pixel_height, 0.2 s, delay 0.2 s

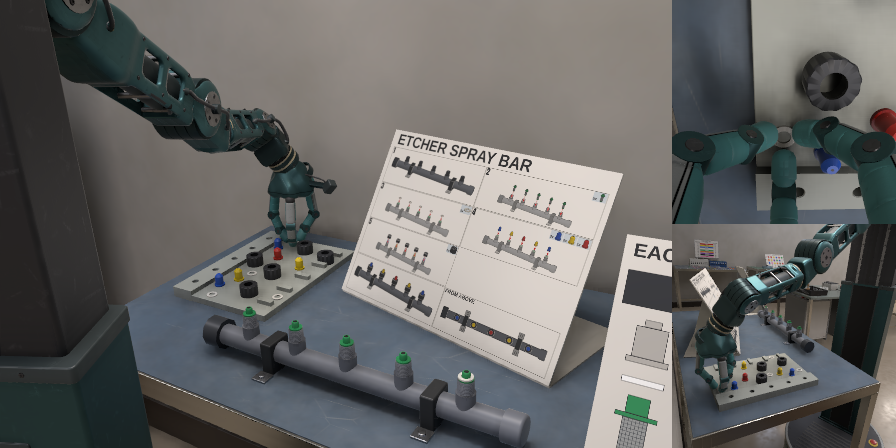R -120 528 1280, -4 100 -3, -87 -5 -49, 14, tips 0 -14 152, 14 8 152, -13 8 152. Base. Camera 556, -2 37 93, 100 6 0

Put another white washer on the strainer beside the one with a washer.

R292237025500500500491t500504501i496497500m504498500 B500500500
